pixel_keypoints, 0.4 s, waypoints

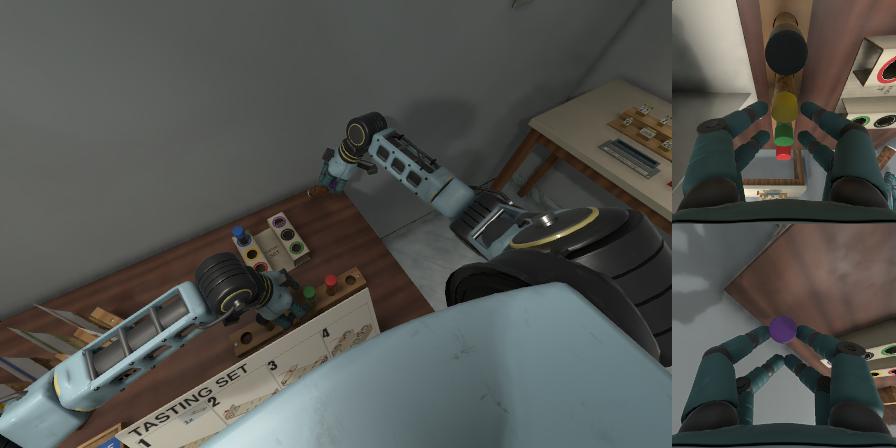R -23 -117 774, -41 38 83, -9 89 -45, 24, tips 18 -21 131, 19 19 131, -19 7 131, -19 -7 131. L -92 164 590, 30 36 89, -50 -73 46, 33, tips 19 25 131, 19 -24 131, -19 -24 131, -19 24 131. Base. Camera 1472, 0 -54 -84

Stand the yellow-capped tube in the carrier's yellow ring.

R491382423477426424476438428t500501500i500498500m500499499r500501499 L427601500450595503463630498t500500500i500500500m500500500r500500500 B500500500
